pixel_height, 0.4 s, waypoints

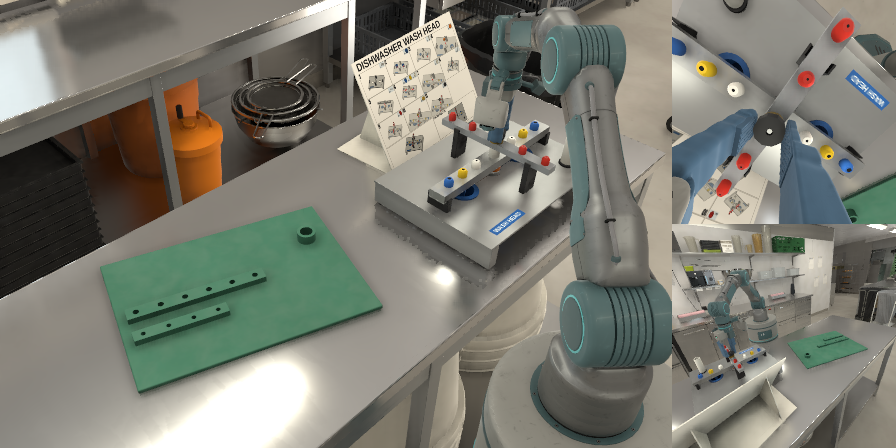R 372 863 1348, 0 100 0, -43 0 -90, 34. Base. Camera 1041, 0 64 77, 100 -1 0

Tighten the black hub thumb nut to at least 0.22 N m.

R490132177500609500466 B500500500
